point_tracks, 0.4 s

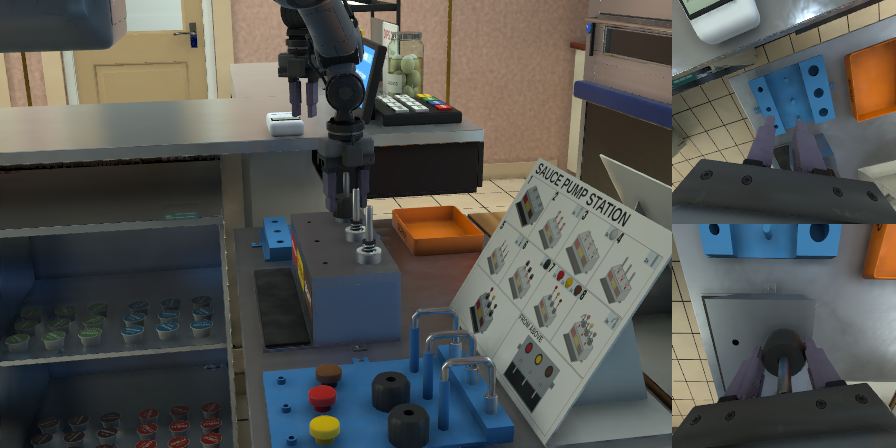R 19 -41 1468, 1 95 31, 94 -12 32, 51. L -68 -243 1688, 2 95 31, 93 10 -35, 26. Base. Camera 561, -2 -95 -31
0: (344.6, 137.8, 1.431)
1: (327.2, 203.2, 1.457)
2: (363.0, 199.0, 1.480)
10: (301.6, 53.0, 1.651)
11: (313.1, 110.4, 1.680)
12: (293.6, 109.4, 1.696)
base: (0.000, 0.000, 0.000)

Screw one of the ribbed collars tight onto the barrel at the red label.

0: (344.8, 137.8, 1.431)
1: (330.3, 199.0, 1.484)
2: (361.4, 203.2, 1.454)
